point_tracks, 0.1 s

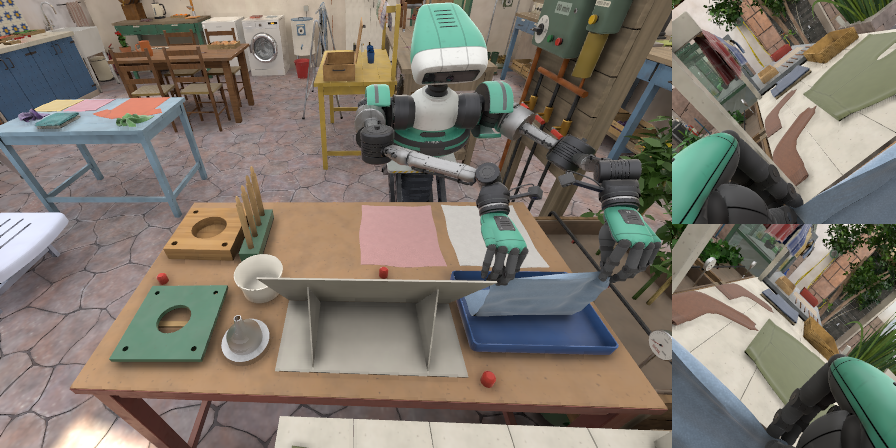R 353 116 669, -3 95 31, 2 31 -95, 0, tips 14 35 124, 20 48 124, 4 51 124, -13 46 122, -28 49 109. L 553 101 647, -9 94 33, 16 -31 94, 0, tips 12 -45 124, 22 -52 126, 3 -52 127, -13 -47 122, -27 -49 109. Base. Camera 696, -3 -77 -63
0: (513.6, 224.1, 0.632)
1: (499.5, 275.8, 0.679)
2: (504.5, 280.3, 0.660)
3: (0.014, 0.035, 0.124)
4: (0.020, 0.048, 0.124)
5: (0.004, 0.051, 0.124)
6: (-0.013, 0.046, 0.122)
7: (-0.028, 0.049, 0.109)
10: (628.2, 217.0, 0.608)
11: (602.2, 270.3, 0.657)
12: (608.4, 274.8, 0.638)
13: (0.012, -0.045, 0.124)
14: (0.022, -0.052, 0.126)
15: (0.003, -0.052, 0.127)
16: (-0.013, -0.047, 0.122)
17: (-0.027, -0.049, 0.109)
base: (0.000, 0.000, 0.000)

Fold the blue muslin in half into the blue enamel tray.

0: (512.8, 233.1, 0.633)
1: (499.4, 284.7, 0.677)
2: (504.4, 289.3, 0.658)
3: (0.016, 0.046, 0.120)
4: (0.020, 0.040, 0.122)
7: (-0.027, 0.049, 0.109)
10: (628.9, 226.3, 0.608)
11: (603.1, 279.4, 0.656)
12: (609.6, 284.1, 0.636)
13: (0.017, -0.059, 0.119)
14: (0.020, -0.038, 0.120)
15: (0.005, -0.043, 0.124)
17: (-0.027, -0.050, 0.109)
